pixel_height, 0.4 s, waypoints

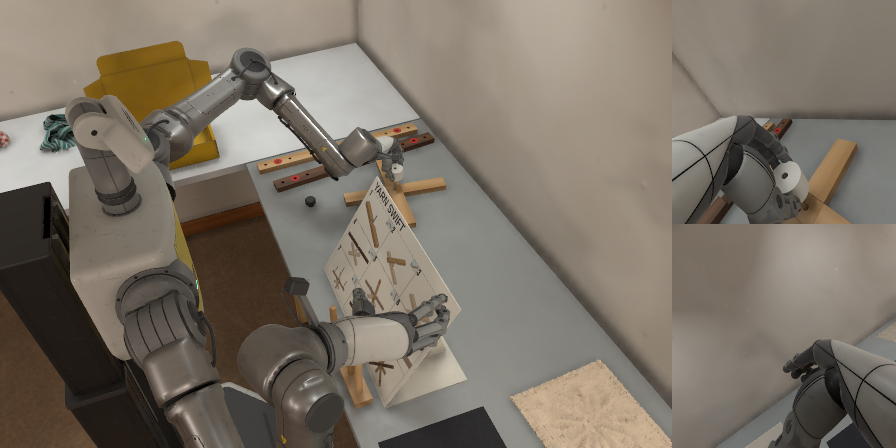R 52 669 545, 26 43 87, 96 0 -29, 104, tips 9 -10 133, 25 112 135, 7 113 135, -11 113 131. L 106 1034 1307, 24 96 11, -32 19 -93, 35, tips 14 -24 134, 25 -75 136, 7 -75 135, -11 -68 131. Base. Camera 1125, -4 69 73, 100 6 0

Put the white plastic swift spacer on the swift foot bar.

R397297456500500500500 L394173076500500500485t500485497i499511498m500502499r500500500 B500500501
